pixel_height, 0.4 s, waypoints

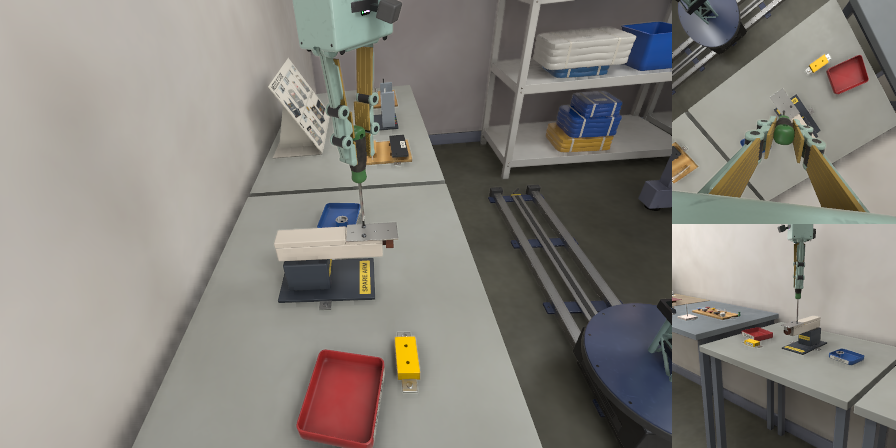R 5 265 592, 0 100 0, -72 0 -70, 30. Camera 570, -7 58 81, 99 11 0

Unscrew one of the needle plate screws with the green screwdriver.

R356146302500427501491
